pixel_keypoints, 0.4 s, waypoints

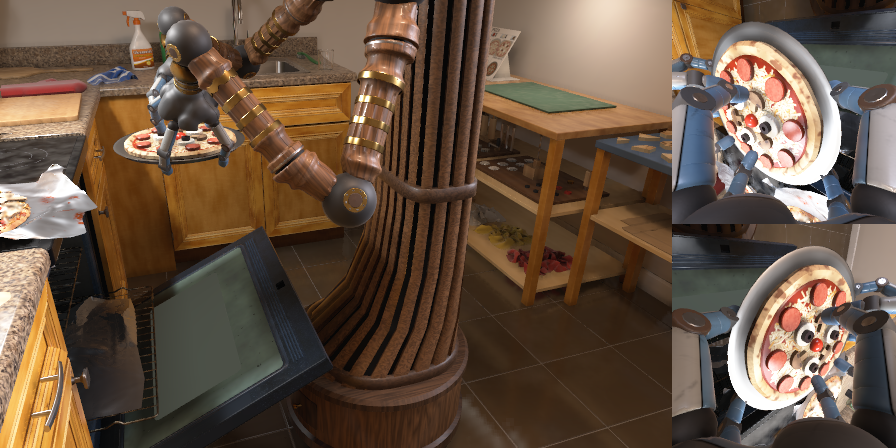R -381 -248 1336, 15 98 -15, -54 -5 -84, 144, tips 0 -84 179, 80 0 179, 0 79 179, -85 -2 179. L -330 -185 1200, -22 51 83, 88 48 -6, 142, tips 0 85 179, 76 0 179, 0 -76 179, -87 2 179. Base. Camera 1353, 0 -90 -43

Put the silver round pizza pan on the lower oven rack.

R345285498371361495325342502t500506500i494500500m500494500r510503500 L354322501384400501325353500t500497500i500500500m500500500r504498501 B500500500
